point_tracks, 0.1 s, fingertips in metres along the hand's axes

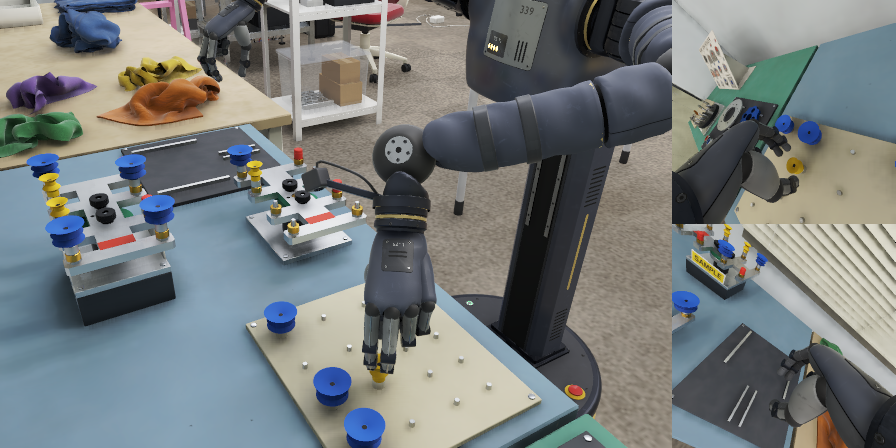R -216 -308 1203, 0 85 52, -87 25 -42, 37, tips 15 21 124, 24 72 125, 6 73 125, -10 40 66, -21 39 59. L 52 142 696, -1 85 52, 10 -52 85, 37, tips 15 -21 125, 24 -73 126, 6 -73 125, -10 -40 66, -22 -39 59. Base. Camera 547, 1 -85 -52
0: (222.7, 9.8, 1.140)
1: (241.4, 69.4, 1.215)
2: (215.0, 73.4, 1.191)
3 thumb: (0.015, 0.021, 0.124)
4 index: (0.024, 0.072, 0.125)
5 middle: (0.006, 0.073, 0.125)
6 ring: (-0.010, 0.040, 0.066)
7 little: (-0.021, 0.039, 0.059)
10: (384.4, 260.1, 0.633)
11: (379.9, 327.4, 0.721)
12: (378.3, 361.1, 0.672)
13 thumb: (0.015, -0.021, 0.125)
14 index: (0.024, -0.073, 0.126)
15 middle: (0.006, -0.073, 0.125)
16 ring: (-0.010, -0.040, 0.066)
17 little: (-0.022, -0.039, 0.059)
base: (0.000, 0.000, 0.000)

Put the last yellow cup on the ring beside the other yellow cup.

0: (222.6, 9.8, 1.141)
1: (241.3, 69.4, 1.215)
2: (214.8, 73.5, 1.191)
4 index: (0.024, 0.073, 0.125)
5 middle: (0.006, 0.073, 0.126)
7 little: (-0.021, 0.040, 0.059)
10: (384.6, 262.2, 0.634)
11: (380.2, 329.4, 0.721)
12: (378.6, 363.3, 0.672)
13 thumb: (0.015, -0.021, 0.124)
17 little: (-0.021, -0.039, 0.059)
